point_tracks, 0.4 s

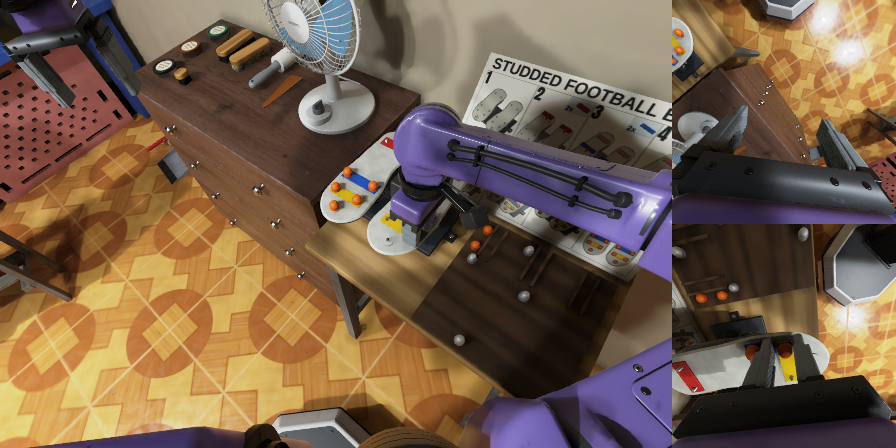R 139 12 589, 12 55 83, -65 68 -35, 28. L -347 -196 503, 13 55 83, -99 15 5, 94. Base. Camera 681, -13 -55 -83
0: (422.1, 185.0, 0.490)
1: (423.9, 220.6, 0.597)
2: (408.1, 239.7, 0.581)
10: (25.7, -1.1, 0.404)
11: (60.1, 94.9, 0.506)
12: (134.6, 81.6, 0.500)
base: (0.000, 0.000, 0.000)

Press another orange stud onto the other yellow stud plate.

0: (434.2, 160.7, 0.460)
1: (433.8, 202.8, 0.567)
2: (417.4, 222.4, 0.551)
10: (25.9, -1.0, 0.404)
11: (60.2, 95.0, 0.506)
12: (134.7, 81.6, 0.500)
base: (0.000, 0.000, -0.001)
